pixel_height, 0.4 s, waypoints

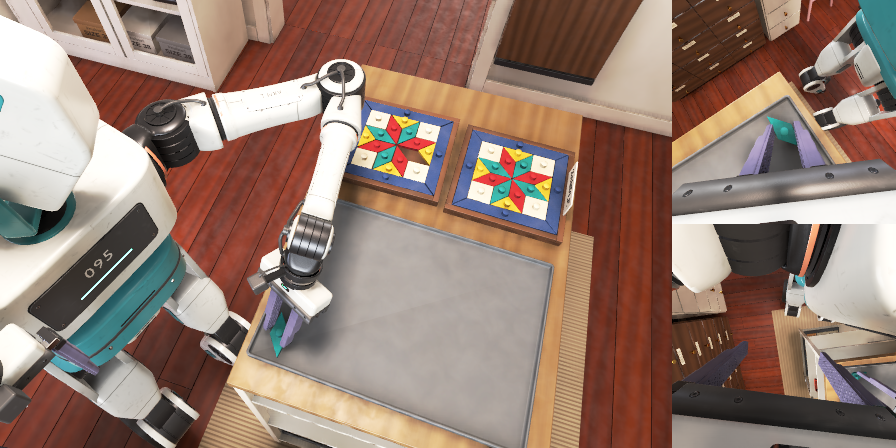R -384 710 123, 0 100 0, 56 0 83, 128. L -102 905 296, -26 93 -27, -71 0 70, 36. Base. Camera 936, 1 86 50, 100 -1 0

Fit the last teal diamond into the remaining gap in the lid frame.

R048408226 L277330031500500500472
